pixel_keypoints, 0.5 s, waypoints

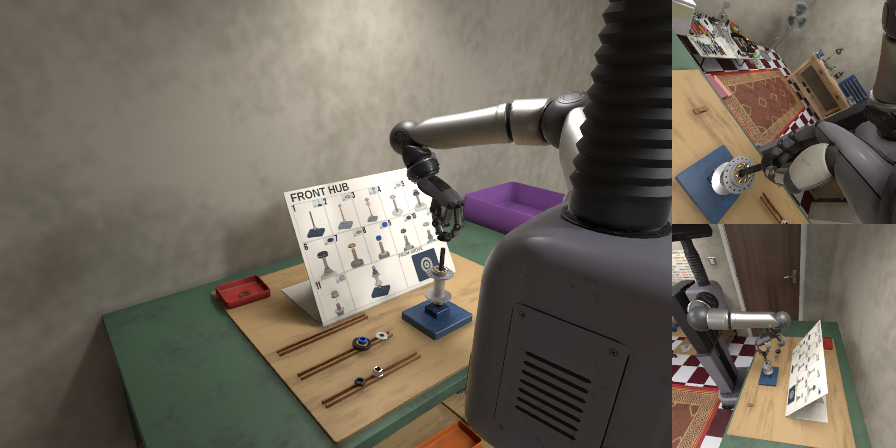R 218 15 847, 1 93 37, 67 26 -69, 12, tips 13 26 104, 20 50 106, 5 50 105, -9 35 49. Base. Camera 549, -1 -93 -37

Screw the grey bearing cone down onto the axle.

R610449516601532510610536520t501507498i499496499m500498499r500500500 B500500500
